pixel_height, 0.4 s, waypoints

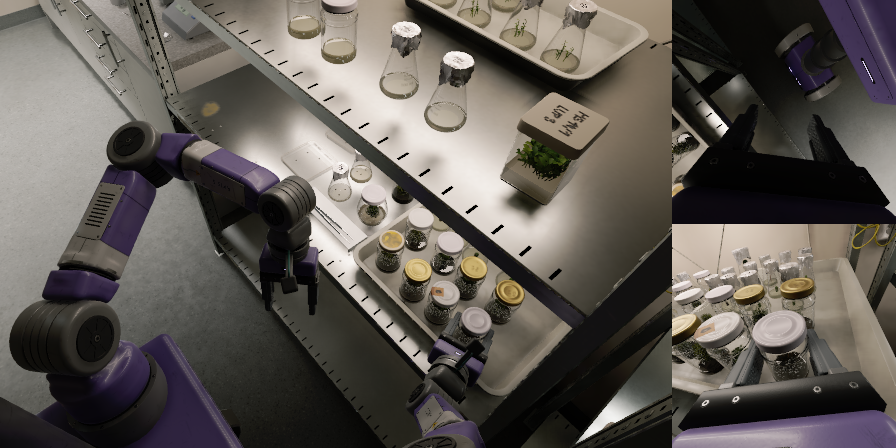R 286 881 403, 52 31 79, 83 0 -55, 60. L -79 762 398, -3 96 -28, -99 0 10, 70. Camera 952, 0 79 61, 100 -1 0

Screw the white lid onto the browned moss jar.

R471328069500500500511 L290302190
